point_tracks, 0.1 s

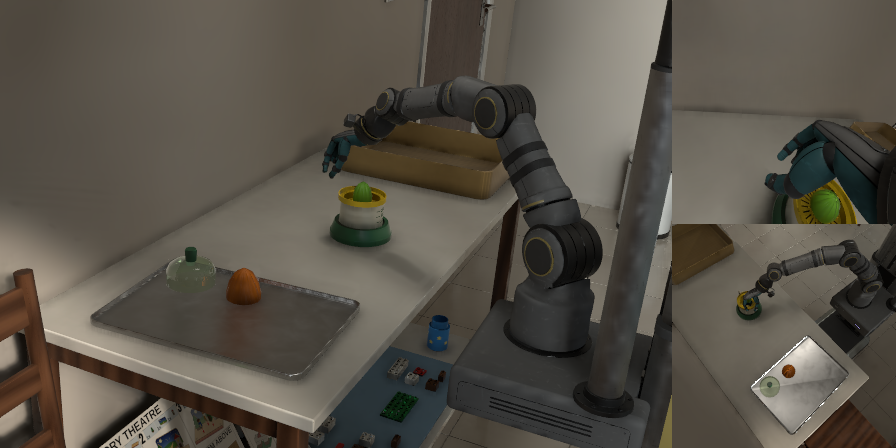R -15 -116 1869, -44 88 18, -40 -37 84, 12, tips 12 22 104, 13 57 105, 6 37 63. Base. Camera 782, 6 -92 -38
0: (352.8, 119.5, 1.847)
1: (331.2, 171.9, 1.856)
2: (325.4, 167.2, 1.882)
3: (0.012, 0.022, 0.104)
4: (0.013, 0.057, 0.105)
5: (0.006, 0.037, 0.063)
base: (0.000, 0.000, 0.000)

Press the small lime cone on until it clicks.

0: (373.6, 118.4, 1.892)
1: (355.9, 170.7, 1.905)
2: (350.3, 166.2, 1.933)
